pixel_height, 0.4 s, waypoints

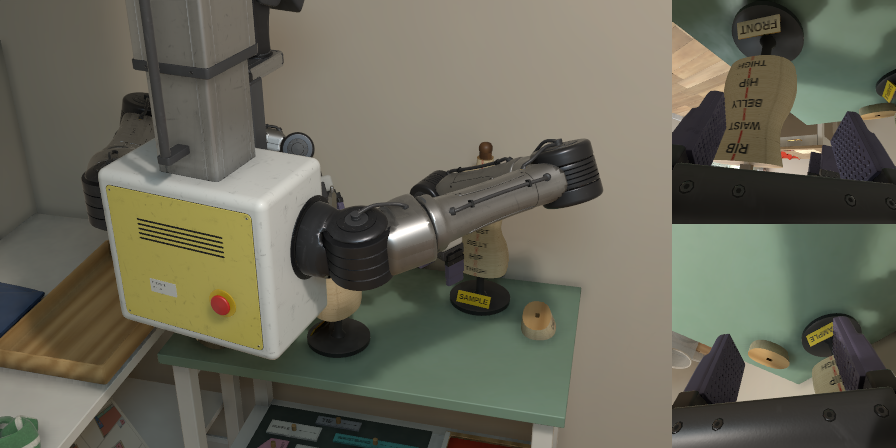R 174 938 1583, 8 100 6, -56 0 83, 79. L -70 908 1724, 24 89 -39, 85 0 52, 94. Base. Camera 1126, -2 46 89, 100 4 0

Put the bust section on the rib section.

R439267189 L301232190509417512500
